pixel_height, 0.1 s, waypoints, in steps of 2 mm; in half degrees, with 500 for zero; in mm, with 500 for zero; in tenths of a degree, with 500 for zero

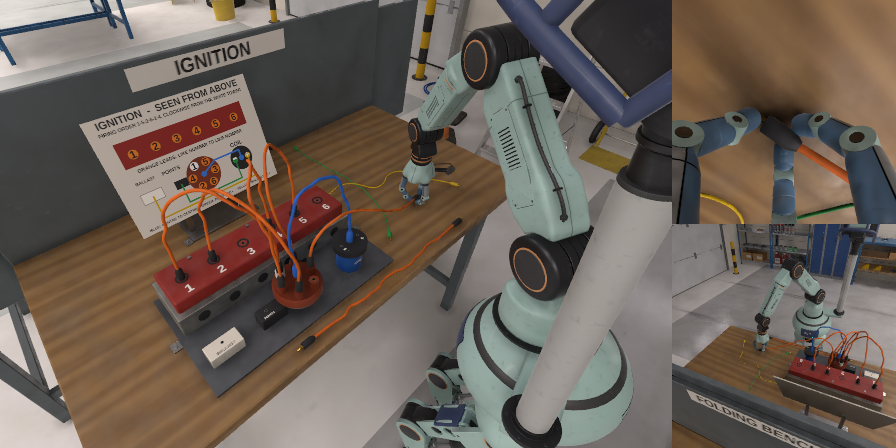R 257 763 915, 5 100 6, -58 8 -81, 25, tips 0 -30 146, 14 8 147, -13 8 147. Base. Camera 1621, 0 69 72, 100 -1 0

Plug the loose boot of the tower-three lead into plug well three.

R414197429513500491484t500501500i495498498m503499499 B500500500
